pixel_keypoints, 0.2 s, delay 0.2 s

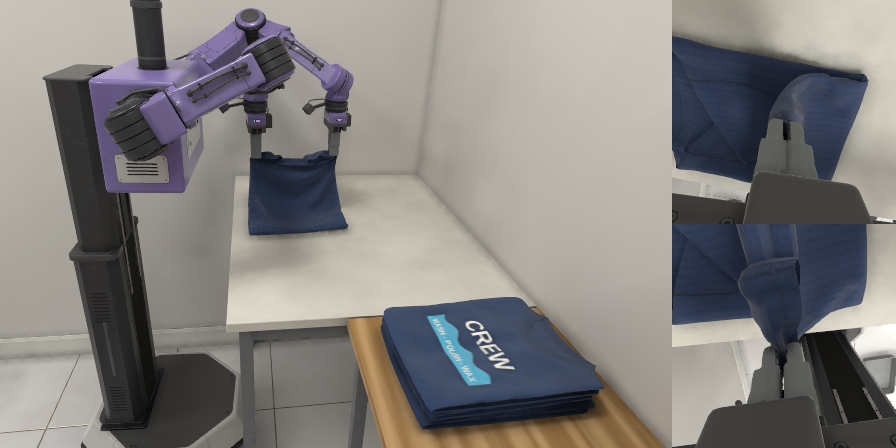R -234 -207 1393, -6 90 44, 24 44 -87, 7. L -8 -224 1454, -6 90 44, 24 44 -87, 4. Base. Camera 638, 6 -90 -44

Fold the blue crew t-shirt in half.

R431334496431394493432396498 L512334489509394492508392486 B477499534
